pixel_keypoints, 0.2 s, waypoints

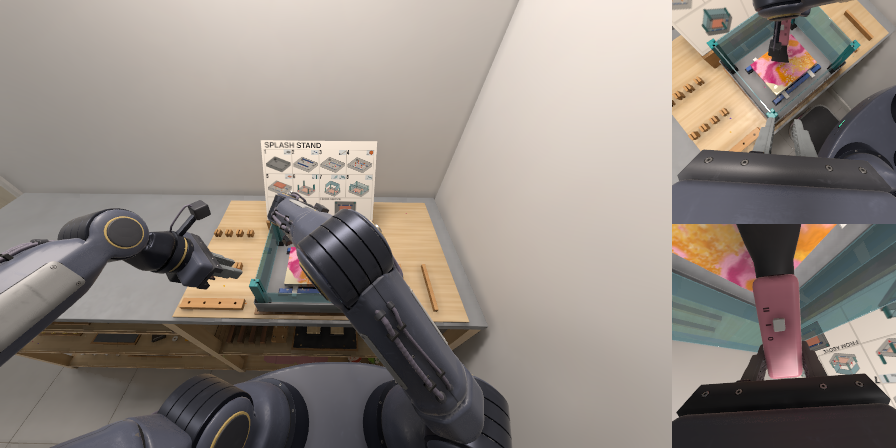R -14 0 735, 49 15 86, -68 -54 49, 44. L -230 98 493, 34 36 87, 70 53 -49, 26. Base. Head 0 47. Camera 730, 0 -68 -73

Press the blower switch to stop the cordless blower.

R473490498500506501489493495 B500500500
